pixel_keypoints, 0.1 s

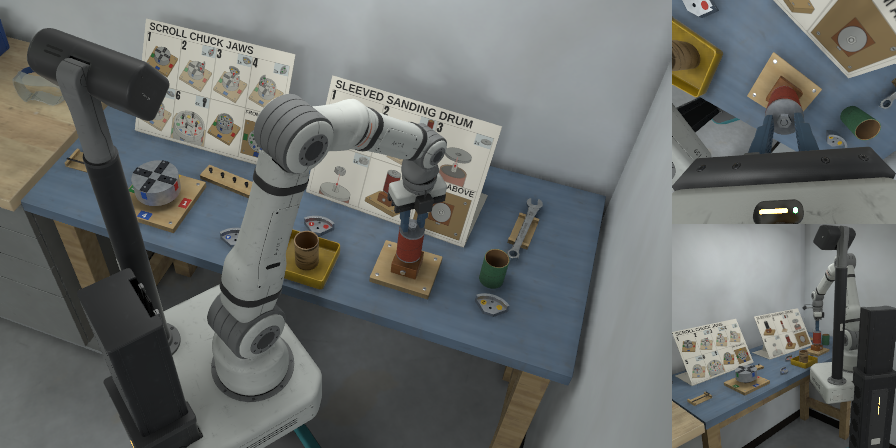R 165 -2 1571, -2 66 75, 94 -24 23, 27. Base. Camera 2203, 1 -66 -75

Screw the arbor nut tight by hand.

R581439501568506496582488504 B500500500
